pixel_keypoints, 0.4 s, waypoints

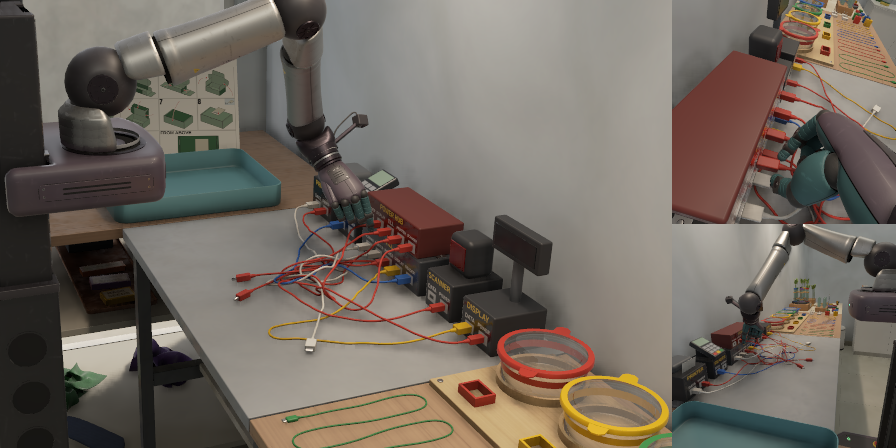R 61 -2 1969, 35 81 47, 33 36 -87, 8, tips 13 31 124, 15 63 126, 7 44 66, -10 42 59, -22 41 54. Base. Camera 799, 4 -93 -36

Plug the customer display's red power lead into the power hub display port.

R505426499524496498529502501t502501500i500498500m500498505r500500503l501498504 B499501500
